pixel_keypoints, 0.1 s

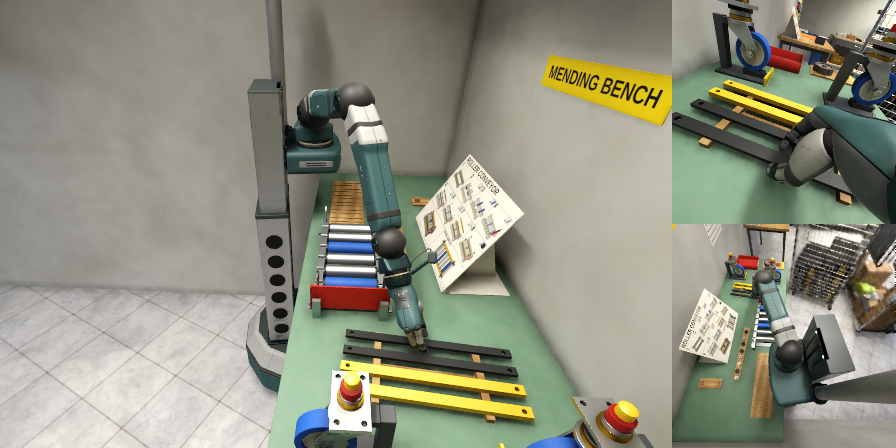R 202 266 778, 43 79 43, -21 55 -81, 15, tips 15 26 124, 15 68 125, 6 43 75. Base. Camera 654, 2 -86 -52

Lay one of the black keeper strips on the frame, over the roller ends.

R569620503587667500587681507t499505500i500496500m501500500 B500500500
